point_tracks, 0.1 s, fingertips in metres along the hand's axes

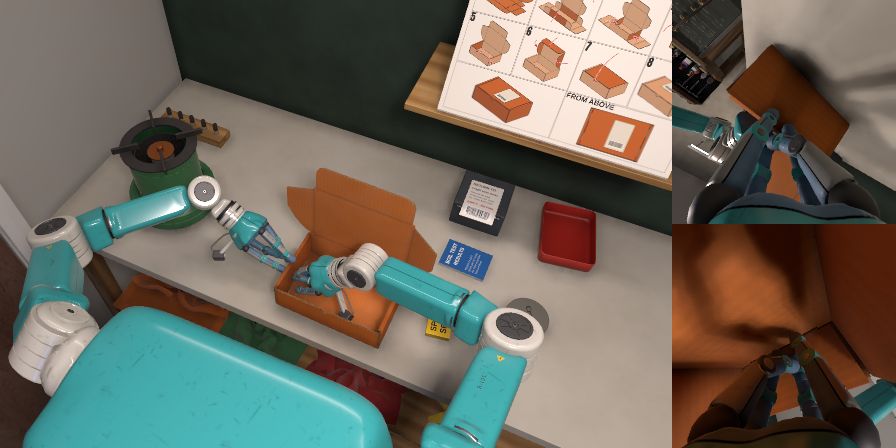R -68 124 1232, -59 20 78, -75 -50 -43, 0, tips 0 14 113, 18 0 131, 0 17 130, -11 0 129. L -113 75 1211, 75 65 16, -45 31 84, 0, tips 0 -17 113, 17 0 131, 0 -26 132, -6 0 128. Base. Camera 1945, 1 -60 -80
0: (336.1, 272.8, 1.138)
1: (307.0, 282.5, 1.236)
2: (299.8, 278.3, 1.227)
3 thumb: (0.000, 0.014, 0.113)
4 index: (0.018, 0.000, 0.131)
5 middle: (0.000, 0.017, 0.130)
6 ring: (-0.011, 0.000, 0.129)
10: (238.3, 221.5, 1.193)
11: (280.1, 259.3, 1.220)
12: (283.6, 256.8, 1.203)
13 thumb: (0.000, -0.017, 0.113)
14 index: (0.017, 0.000, 0.131)
15 middle: (0.000, -0.026, 0.132)
16 ring: (-0.006, 0.000, 0.128)
base: (0.000, 0.000, 0.000)

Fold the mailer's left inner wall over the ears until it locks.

0: (332.2, 271.4, 1.137)
1: (305.5, 282.5, 1.238)
2: (293.1, 275.1, 1.223)
3 thumb: (0.000, 0.017, 0.110)
5 middle: (0.000, 0.047, 0.132)
6 ring: (-0.018, 0.000, 0.130)
10: (242.0, 226.1, 1.198)
11: (283.9, 263.3, 1.224)
12: (287.4, 260.8, 1.208)
13 thumb: (0.000, -0.019, 0.111)
14 index: (0.018, 0.000, 0.131)
15 middle: (0.000, -0.025, 0.131)
16 ring: (-0.010, 0.000, 0.128)
